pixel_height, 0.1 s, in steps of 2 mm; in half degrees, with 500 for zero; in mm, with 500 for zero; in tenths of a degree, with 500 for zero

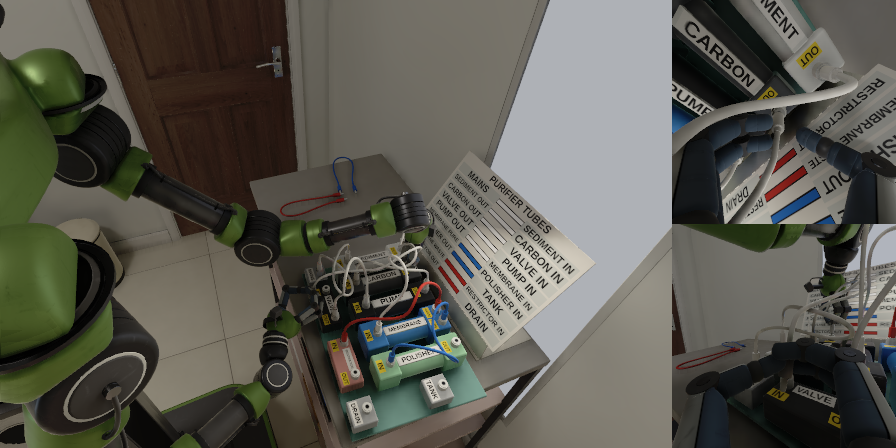R -53 791 582, 61 -24 75, 77 -5 -64, 0, tips 0 -7 125, 12 -2 125, -12 13 131. L 220 780 682, 8 100 4, 53 -8 84, 22, tips 0 20 129, 12 -19 131, -12 -18 130. Base. Camera 1757, 1 70 72, 100 -1 0

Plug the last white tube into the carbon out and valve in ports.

R312287483500500500500t500518486i500493495m500477486 L416251490509500501499t500500500i500500500m500500500 B500500500
